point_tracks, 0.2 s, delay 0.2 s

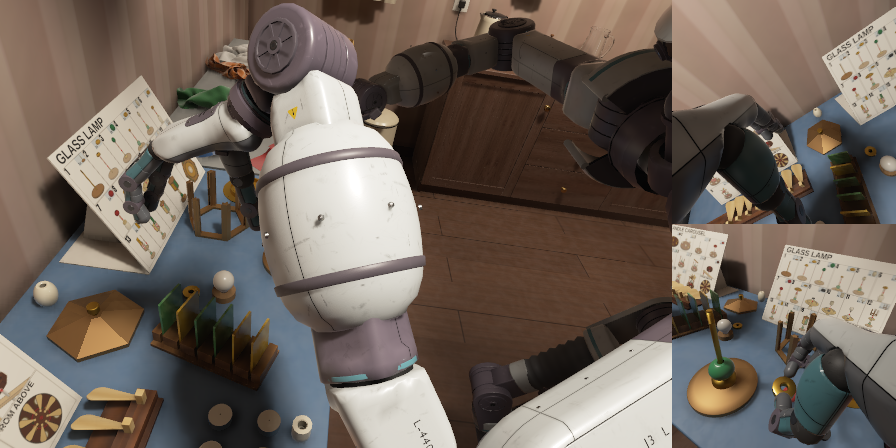R -61 -98 1101, -12 97 22, -96 -6 -26, 14, tips 25 33 134, 26 80 136, 9 54 85. L -175 -16 583, -14 78 61, 99 14 4, 119, tips 22 14 152, 30 -130 154, 6 -130 154. Base. Camera 1481, 14 -78 -61
0: (315.6, 133.6, 1.074)
1: (316.7, 183.6, 1.105)
2: (303.3, 182.4, 1.096)
3: (0.025, 0.033, 0.134)
4: (0.026, 0.080, 0.136)
5: (0.009, 0.054, 0.085)
10: (195.7, 126.7, 0.510)
11: (253.9, 218.2, 0.586)
12: (147.0, 203.0, 0.581)
13: (0.022, 0.014, 0.152)
14: (0.030, -0.130, 0.154)
15: (0.006, -0.130, 0.154)
base: (0.000, 0.000, 0.000)

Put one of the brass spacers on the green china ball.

0: (312.4, 125.0, 0.975)
1: (308.3, 179.9, 1.002)
2: (299.4, 178.6, 0.999)
3: (0.025, 0.044, 0.129)
4: (0.028, 0.069, 0.131)
5: (0.009, 0.054, 0.084)
10: (195.6, 126.8, 0.510)
11: (253.7, 218.2, 0.586)
12: (146.9, 203.0, 0.581)
